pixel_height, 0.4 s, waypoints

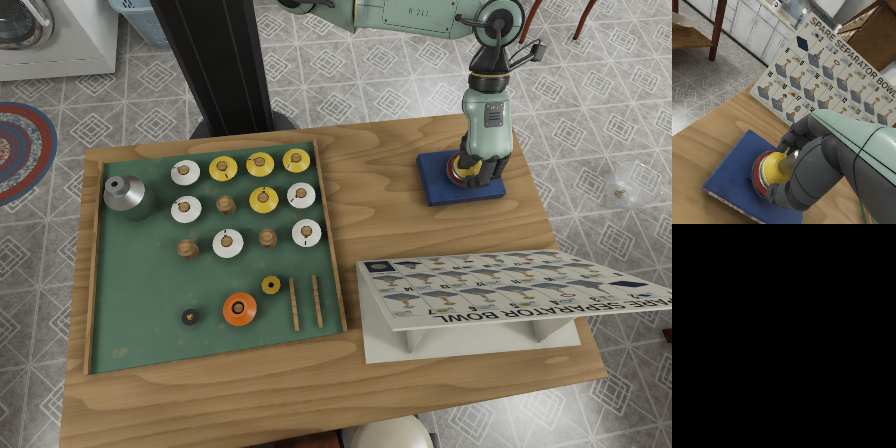R 317 633 375, 0 100 0, 14 0 -99, 49, tips 19 20 149, 31 88 150, 8 89 149, -13 52 67. Base. Camera 707, 6 94 35, 100 -6 0

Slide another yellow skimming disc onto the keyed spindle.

R470162073500501500498t500499500i500501500m500501500r500500500 B500500500
